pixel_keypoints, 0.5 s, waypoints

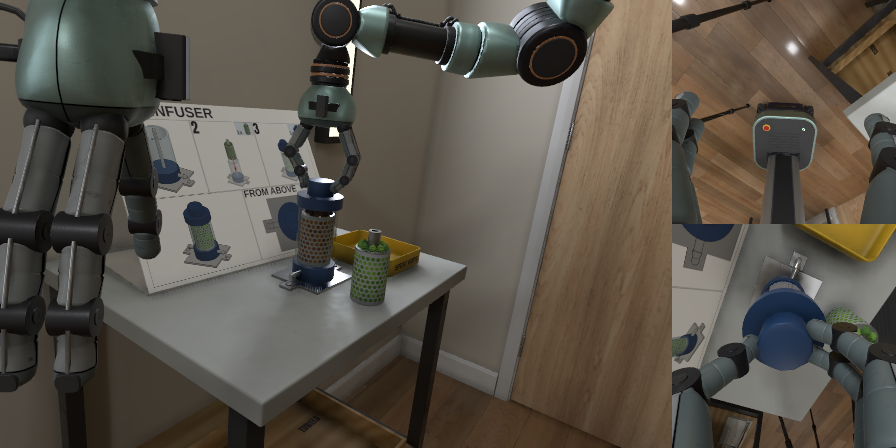R -24 -69 722, -9 96 27, 98 13 -16, 34, tips 0 -26 145, 12 25 146, -12 25 146. L -127 31 252, -9 96 27, -12 -27 95, 126, tips 0 75 145, 12 -74 147, -12 -74 147. Base. Camera 297, 9 -96 -27

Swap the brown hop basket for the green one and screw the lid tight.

R492309497473421494497426498t500527489i500479493m500478493 L266245501 B500500500
